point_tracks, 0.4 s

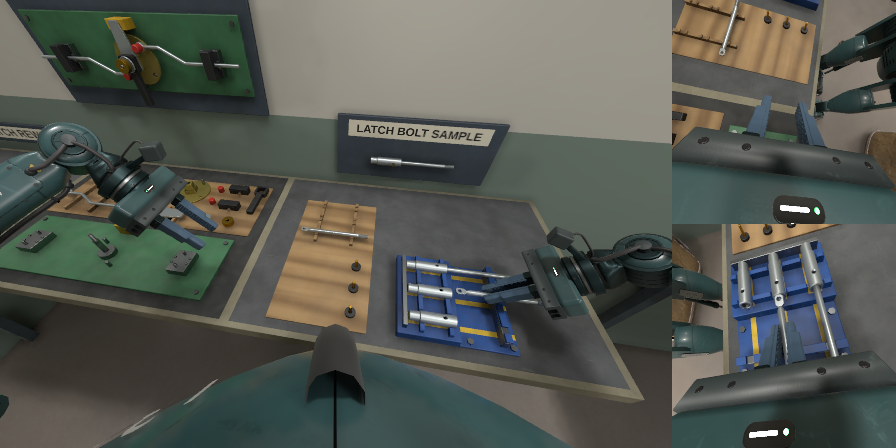R 295 133 485, -72 39 58, 16 -72 68, 9. L -241 18 463, 66 60 45, -17 71 -69, 34. Base. Camera 494, 0 -70 -72
0: (568.7, 275.9, 0.416)
1: (492.0, 299.7, 0.476)
2: (488.2, 285.9, 0.495)
10: (135.3, 189.2, 0.408)
11: (194.3, 244.1, 0.444)
12: (210.0, 222.2, 0.481)
base: (0.000, 0.000, 0.000)

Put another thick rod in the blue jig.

0: (550.8, 278.6, 0.429)
1: (477.7, 299.3, 0.491)
2: (475.5, 290.0, 0.505)
10: (135.4, 189.2, 0.408)
11: (194.3, 244.1, 0.444)
12: (210.1, 222.2, 0.481)
